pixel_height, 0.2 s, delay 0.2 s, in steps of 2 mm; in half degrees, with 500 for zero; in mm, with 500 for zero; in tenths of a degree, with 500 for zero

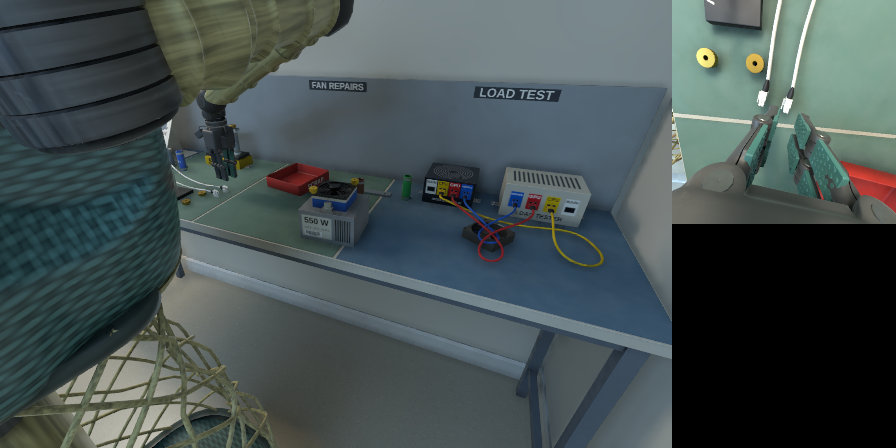R -371 391 1023, 0 100 0, 58 0 82, 23. Base. Camera 1318, -1 50 86, 100 2 0

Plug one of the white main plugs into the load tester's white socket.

R226183442500499500503 B500500500
